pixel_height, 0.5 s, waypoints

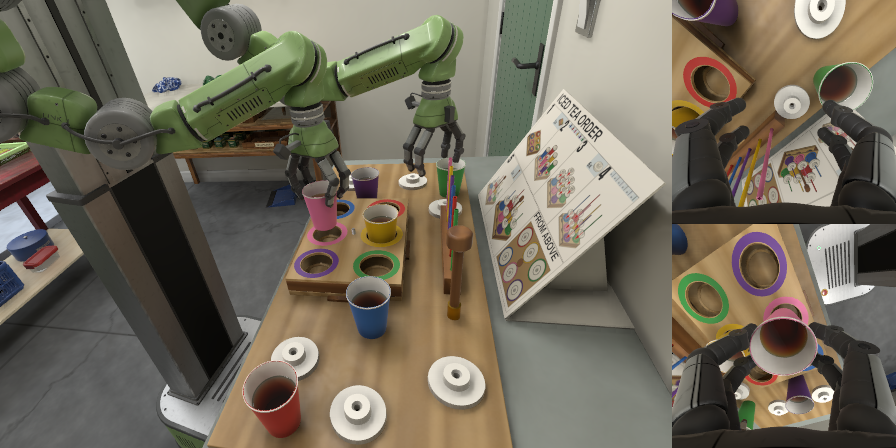R -77 363 663, 0 100 0, -81 0 59, 53, tips 19 -35 146, 18 34 146, -18 32 146, -18 -33 146. L 181 382 792, -1 100 -1, 86 1 51, 85, tips 18 51 147, 18 -51 146, -18 -51 146, -18 51 147. Base. Camera 524, -7 55 83, 99 12 0

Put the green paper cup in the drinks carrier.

R320192161500500500485t500510498i500484496m500485497r500515497 L451151132501534499501t500500500i500499500m500500500r500500500 B500500500
